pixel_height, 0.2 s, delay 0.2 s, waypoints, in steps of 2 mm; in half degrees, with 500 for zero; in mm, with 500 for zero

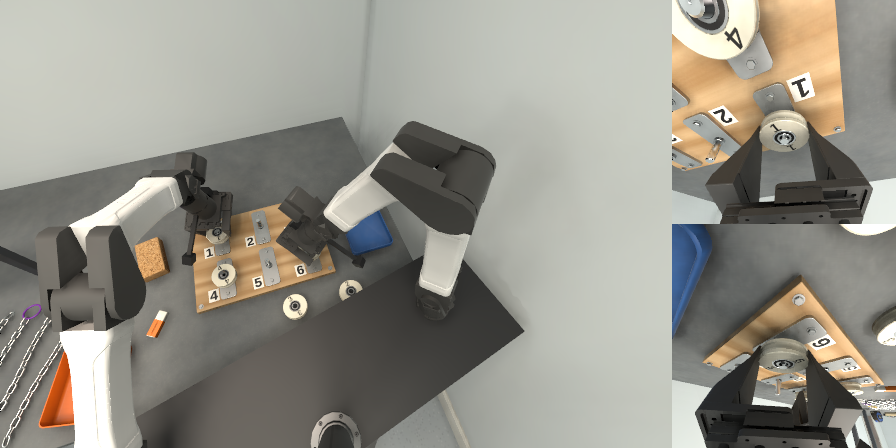R -67 699 333, -41 88 25, -51 1 -86, 60. L -324 697 383, 0 96 27, -100 1 -2, 59. Camera 1490, 0 86 51, 100 0 0

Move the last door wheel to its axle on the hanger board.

R310251392500500500499 L218234393501499500499
